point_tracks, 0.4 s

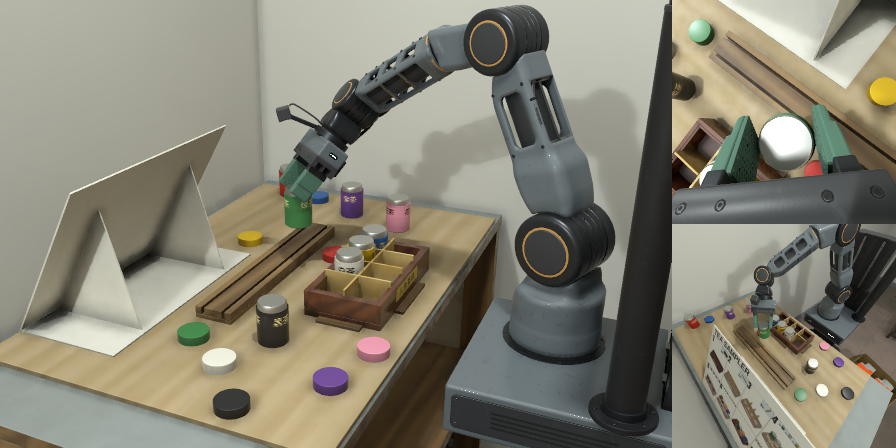R -75 -69 1395, -61 79 7, -37 -35 86, 51. Base. Camera 1444, 0 -93 -38
0: (333.8, 133.4, 1.387)
1: (300.6, 191.8, 1.365)
2: (288.2, 179.8, 1.426)
base: (0.000, 0.000, 0.000)

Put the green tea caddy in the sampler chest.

0: (354.0, 146.2, 1.311)
1: (332.9, 211.2, 1.275)
2: (309.1, 202.0, 1.316)
